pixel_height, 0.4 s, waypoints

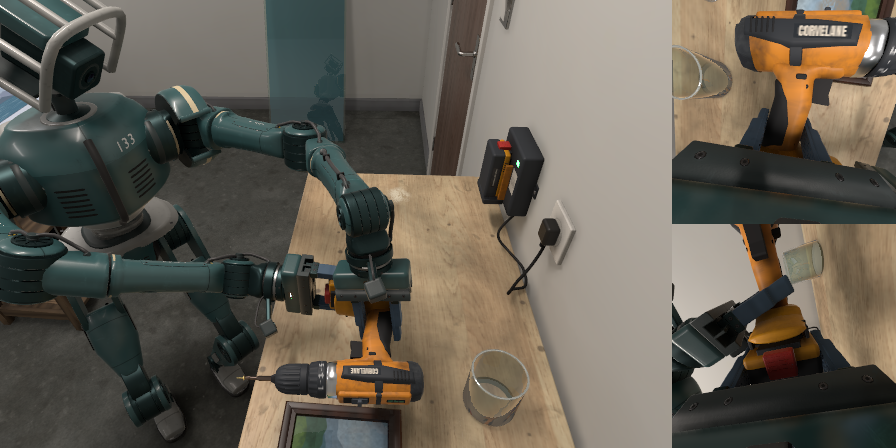R 14 562 479, 99 3 -15, -2 100 6, 72. L 52 575 407, 12 95 -27, -97 18 17, 42. Camera 695, -2 65 76, 100 3 0

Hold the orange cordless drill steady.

R351290135499499501490 L373329125500501502490
